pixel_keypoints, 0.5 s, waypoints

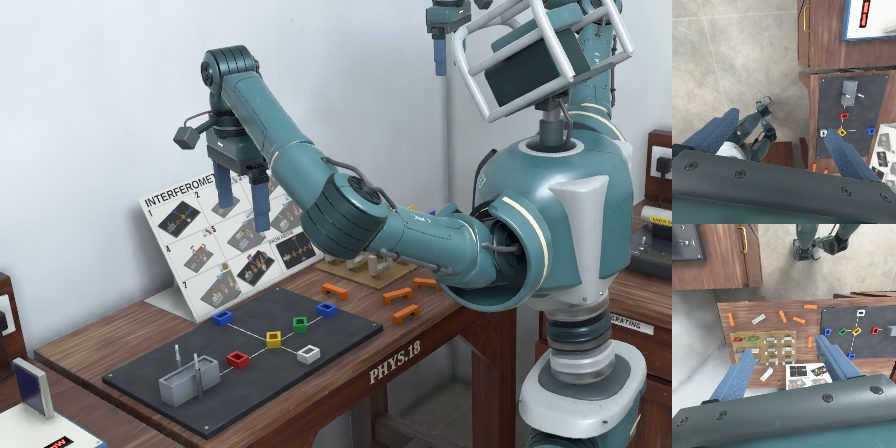R 231 -321 1889, 7 92 38, -51 36 -78, 78. L -135 -19 1365, 6 92 38, -52 -30 80, 110. Base. Camera 1824, -7 -92 -38

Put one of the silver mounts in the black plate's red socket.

R611172500 L399361500388461500427499500 B556423600
